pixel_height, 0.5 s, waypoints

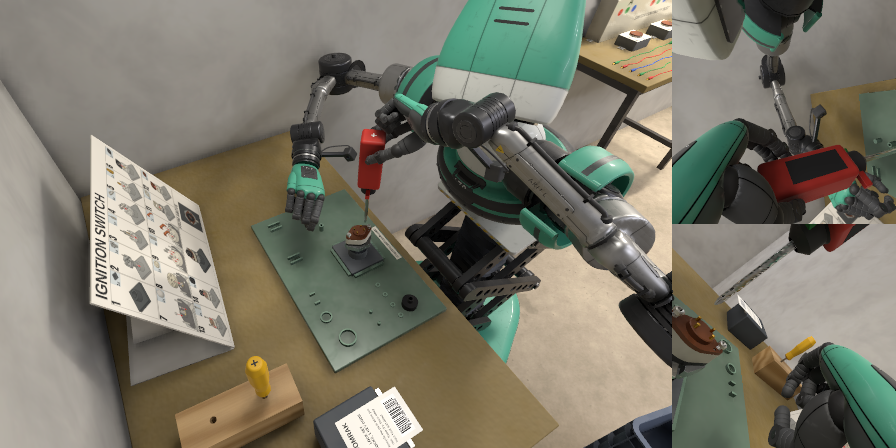R -60 633 555, -19 80 -57, 23 -53 -82, 2, tips 17 34 107, 18 59 108, 6 43 74, -10 40 66, -21 39 59. L 68 430 565, -76 64 10, -15 -2 -99, 36, tips 16 -21 124, 24 -72 126, 6 -72 125, -10 -43 56, -22 -42 51. Base. Camera 745, 0 74 67, 100 0 0

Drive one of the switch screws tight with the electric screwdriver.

R305229111500500500499t500500500i500500500m500500500r500500500l500500500 L377149304501503499485t502465487i498520495m499516494r500500500l500500500 B500500500
